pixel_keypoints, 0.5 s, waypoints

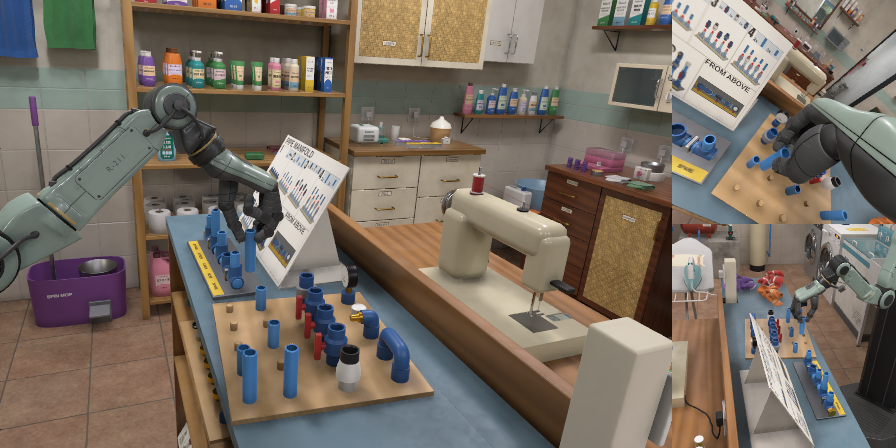R -157 15 949, -2 94 33, 94 -10 33, 10, tips 19 39 148, 31 65 150, 8 69 150, -13 51 67. Camera 500, 6 -95 -32

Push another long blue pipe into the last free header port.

R392385644389470641399469637t502518495i498491497m500491496r500500500
